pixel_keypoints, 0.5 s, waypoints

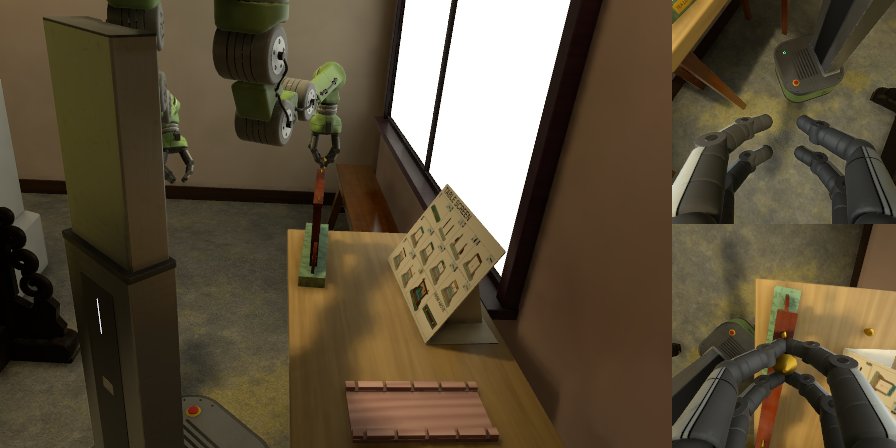R -40 -197 1675, -8 90 43, 98 -1 21, 0, tips 19 -3 146, 18 8 146, -18 6 147, -18 -5 147. L -526 -154 1808, 19 98 -3, -87 15 -47, 24, tips 19 20 146, 18 -20 147, -18 -20 146, -18 20 147. Base. Camera 842, 8 -90 -43

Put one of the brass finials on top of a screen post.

R488347507482404507488404507t500511495i500484493m500481490r500518490 L337378500335431498351429501t500499500i500500500m500500500r500500500 B500500500
